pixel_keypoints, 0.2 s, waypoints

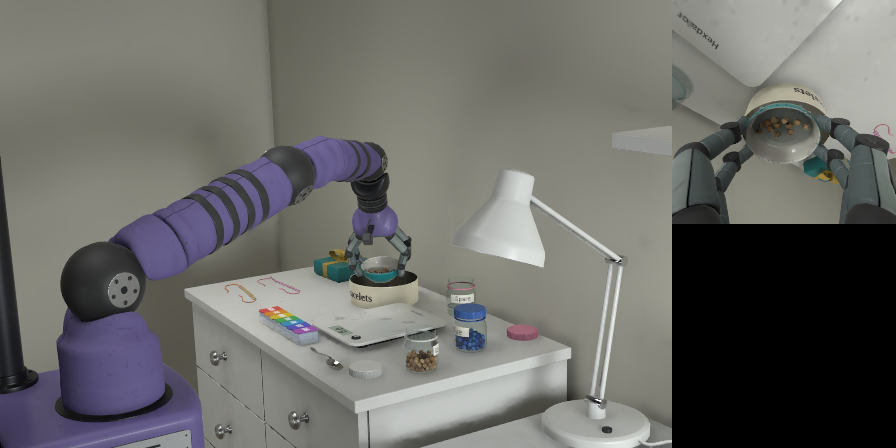R 92 86 2024, 12 82 55, -98 0 22, 70, tips 18 -45 147, 18 41 146, -18 42 147, -18 -44 146. Camera 1426, -4 -98 -21

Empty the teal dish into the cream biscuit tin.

R537491507561558511526558509t500503500i500492500m500492500r500510500
